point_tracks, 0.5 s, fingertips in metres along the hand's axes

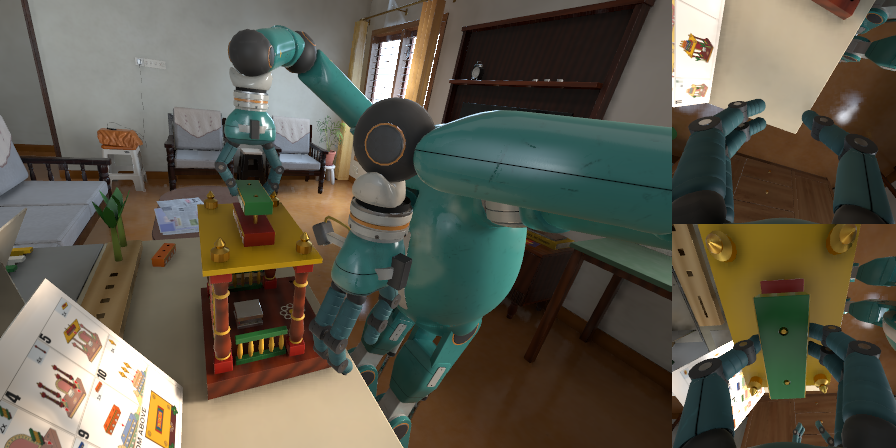R -168 -70 610, -11 92 38, 91 -6 41, 42, tips 0 -30 145, 12 30 146, -12 30 146. L 24 141 366, -12 92 38, 71 -19 67, 40, tips 0 29 145, 12 -28 146, -12 -28 146. Base. Camera 539, 12 -92 -38
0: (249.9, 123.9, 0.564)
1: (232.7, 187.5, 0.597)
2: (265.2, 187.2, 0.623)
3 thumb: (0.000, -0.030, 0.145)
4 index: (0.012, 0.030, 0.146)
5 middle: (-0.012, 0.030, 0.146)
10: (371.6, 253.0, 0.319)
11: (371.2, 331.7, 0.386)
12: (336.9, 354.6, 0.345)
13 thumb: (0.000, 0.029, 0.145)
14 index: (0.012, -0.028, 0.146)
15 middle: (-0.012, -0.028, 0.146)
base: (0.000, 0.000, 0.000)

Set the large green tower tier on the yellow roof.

0: (249.7, 140.8, 0.576)
1: (236.6, 202.1, 0.612)
2: (261.0, 201.5, 0.631)
3 thumb: (0.000, -0.012, 0.140)
4 index: (0.012, 0.016, 0.142)
5 middle: (-0.012, 0.015, 0.143)
10: (371.8, 252.7, 0.320)
11: (371.2, 331.4, 0.386)
12: (337.1, 354.2, 0.346)
